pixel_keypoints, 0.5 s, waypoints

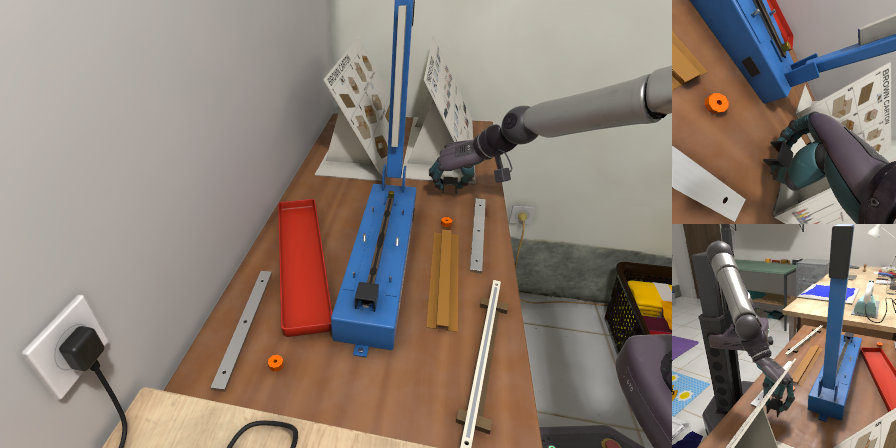R 282 -100 1053, 10 48 87, -98 -12 18, 29, tips 15 24 124, 23 68 125, 7 68 125, -10 43 56, -22 42 51. Base. Camera 596, -4 -81 -59

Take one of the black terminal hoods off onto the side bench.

R618405515618450515604448512t501518496i499493498m499490497r500500500l500500500 B500500500
